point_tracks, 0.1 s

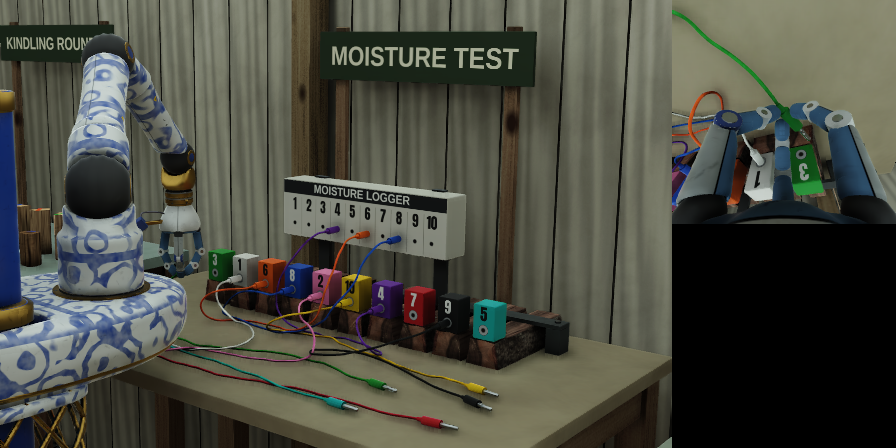R -338 103 2175, 1 98 19, -5 -19 98, 10, tips 0 -13 144, 14 8 145, -10 3 143. Base. Camera 1364, 1 -98 -18
0: (178.7, 216.0, 2.152)
1: (180.0, 271.6, 2.160)
2: (181.4, 268.3, 2.190)
3: (0.000, -0.013, 0.144)
4: (0.014, 0.008, 0.145)
5: (-0.010, 0.003, 0.143)
base: (0.000, 0.000, 0.000)

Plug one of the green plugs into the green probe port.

0: (185.2, 219.3, 2.162)
1: (186.1, 274.0, 2.176)
2: (188.4, 271.8, 2.195)
3: (0.000, -0.008, 0.142)
4: (0.002, 0.001, 0.139)
5: (-0.002, 0.002, 0.139)
